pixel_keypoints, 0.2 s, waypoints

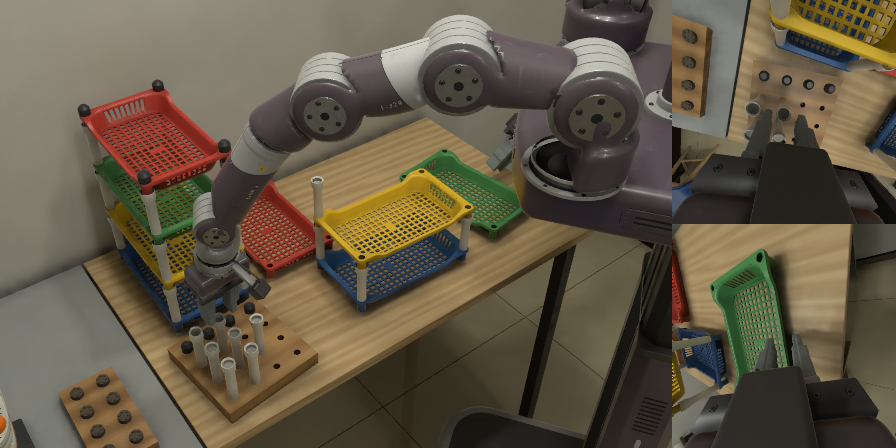R 367 -138 1688, -57 67 47, 63 -2 78, 25. L -196 143 1239, -10 67 74, 74 -45 50, 34. Base. Camera 1037, -2 -77 -64

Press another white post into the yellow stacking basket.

R695351500 L381558501397612501369639499 B500500500
